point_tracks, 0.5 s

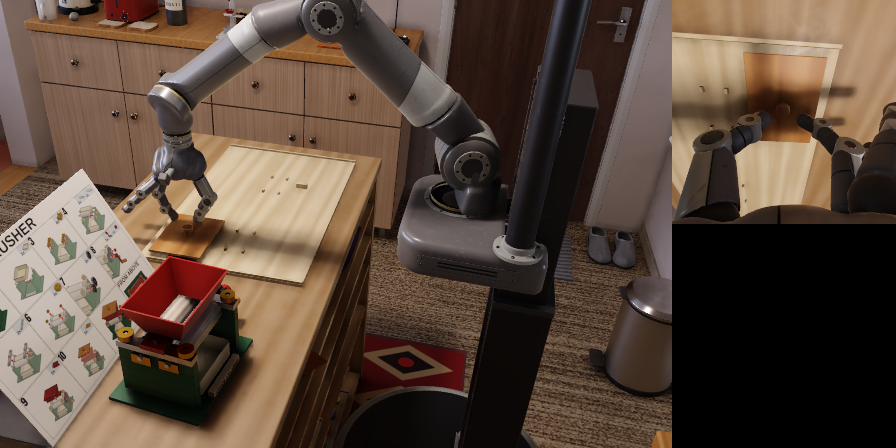R -343 -24 1516, -4 85 53, -98 -14 16, 36, tips 0 -31 176, 30 125 157, 0 28 178, -30 123 159. Base. Camera 877, 4 -85 -53
0: (179.5, 165.5, 1.452)
1: (195.7, 214.2, 1.512)
2: (172.7, 210.9, 1.521)
3: (0.000, -0.031, 0.176)
4: (0.030, 0.125, 0.157)
5: (0.000, 0.028, 0.178)
6: (-0.030, 0.123, 0.159)
base: (0.000, 0.000, 0.000)

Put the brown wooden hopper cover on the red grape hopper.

0: (180.3, 172.4, 1.460)
1: (196.2, 220.6, 1.520)
2: (173.4, 217.2, 1.528)
4: (0.030, 0.124, 0.157)
5: (0.000, 0.028, 0.179)
6: (-0.030, 0.126, 0.157)
